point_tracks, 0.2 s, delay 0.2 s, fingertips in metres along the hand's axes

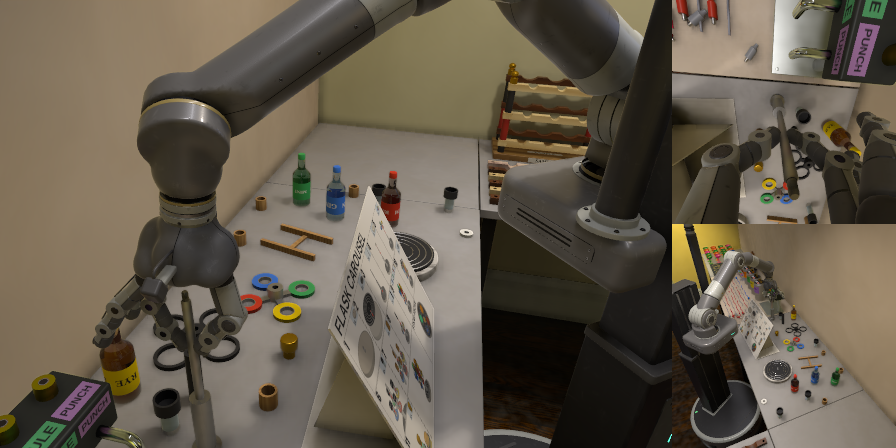R -181 143 664, -11 87 48, -98 -19 12, 4, tips 0 -15 175, 30 102 173, 0 12 177, -30 99 175. Base. Camera 660, 3 -88 -47
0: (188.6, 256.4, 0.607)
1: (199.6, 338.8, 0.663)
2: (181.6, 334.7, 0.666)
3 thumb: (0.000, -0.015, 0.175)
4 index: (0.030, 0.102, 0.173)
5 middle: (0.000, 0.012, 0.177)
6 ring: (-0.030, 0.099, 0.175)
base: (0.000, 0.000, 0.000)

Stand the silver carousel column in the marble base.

0: (188.0, 250.4, 0.603)
1: (197.7, 333.4, 0.659)
2: (182.5, 330.0, 0.662)
3 thumb: (0.000, 0.022, 0.151)
4 index: (0.030, 0.096, 0.176)
5 middle: (0.000, -0.044, 0.133)
6 ring: (-0.030, 0.098, 0.175)
